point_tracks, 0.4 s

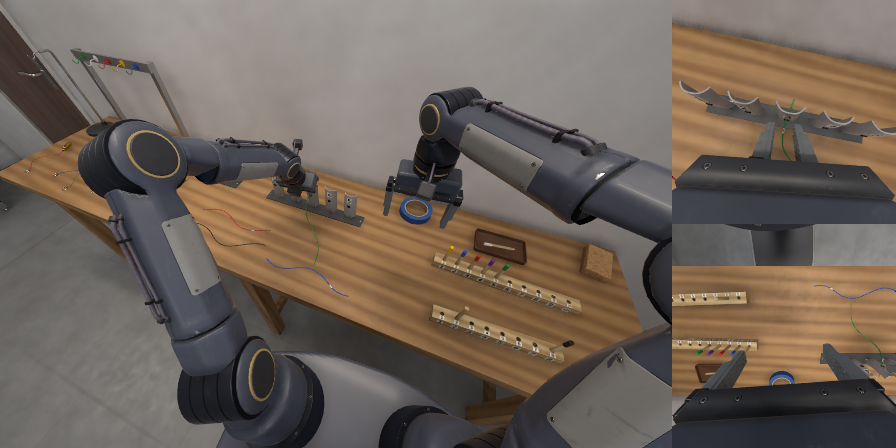R 170 -19 548, 0 64 77, -95 -23 19, 110. L -99 -109 824, 13 18 98, 96 21 -17, 26. Camera 683, 0 -64 -77
0: (429.6, 169.8, 0.456)
1: (444.9, 221.2, 0.535)
2: (383.8, 207.8, 0.560)
10: (293.9, 176.1, 0.707)
11: (311.3, 190.6, 0.820)
12: (298.0, 188.0, 0.827)

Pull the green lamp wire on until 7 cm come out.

0: (429.7, 169.8, 0.456)
1: (445.0, 221.2, 0.536)
2: (384.0, 207.8, 0.560)
10: (300.4, 154.2, 0.709)
11: (315.1, 179.4, 0.815)
12: (300.1, 176.9, 0.823)
